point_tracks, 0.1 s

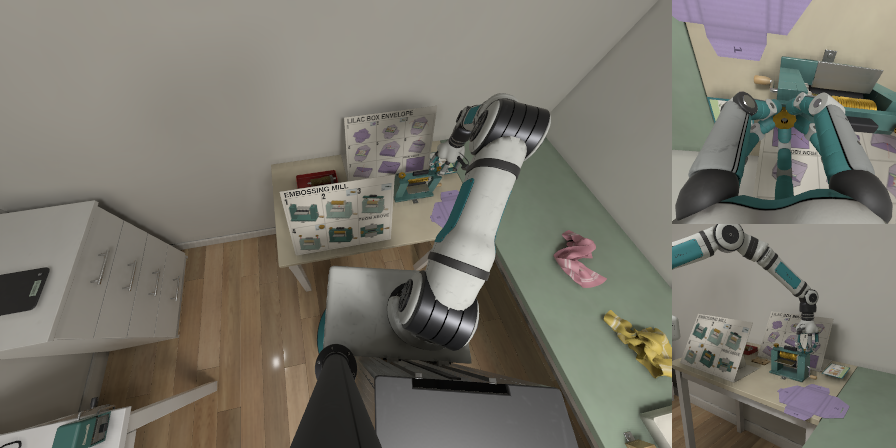R 454 -241 981, 0 45 89, -81 -53 27, 21, tips 0 -18 146, 17 -6 145, 11 15 145, -10 16 146, -17 -5 145. Base. Camera 921, 0 -44 -90
0: (451.4, 147.5, 0.873)
1: (443.2, 170.2, 0.975)
2: (434.4, 165.9, 0.986)
3: (0.000, -0.018, 0.146)
4: (0.017, -0.006, 0.145)
5: (0.011, 0.015, 0.145)
6: (-0.010, 0.016, 0.146)
7: (-0.017, -0.005, 0.145)
base: (0.000, 0.000, 0.000)

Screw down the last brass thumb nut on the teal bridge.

0: (451.7, 147.4, 0.872)
1: (440.8, 169.9, 0.975)
2: (436.9, 165.7, 0.985)
3: (0.000, 0.003, 0.132)
4: (-0.009, 0.003, 0.126)
5: (-0.005, -0.008, 0.126)
6: (0.007, -0.009, 0.125)
7: (0.010, 0.003, 0.125)
